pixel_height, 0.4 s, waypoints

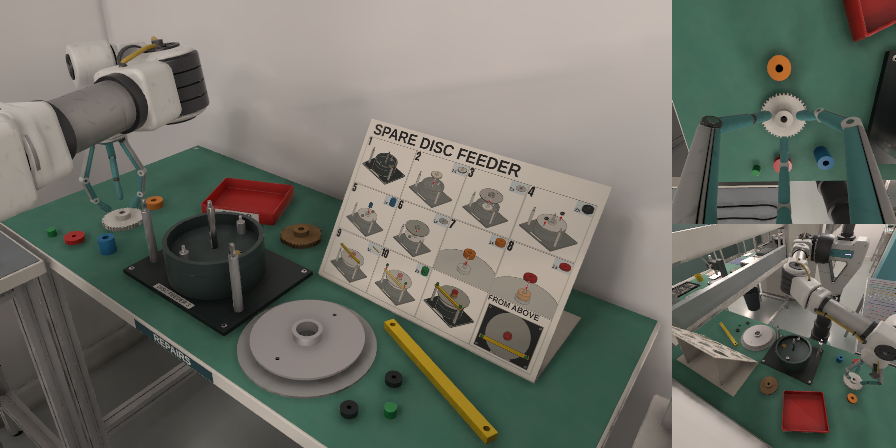R -455 579 1065, 0 100 0, 35 0 -94, 44, tips 0 -29 199, 24 14 200, -24 14 199. Base. Camera 627, 0 51 86, 100 0 0

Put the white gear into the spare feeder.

R121210025500500500497t500503500i497499500m502498500 B500500500
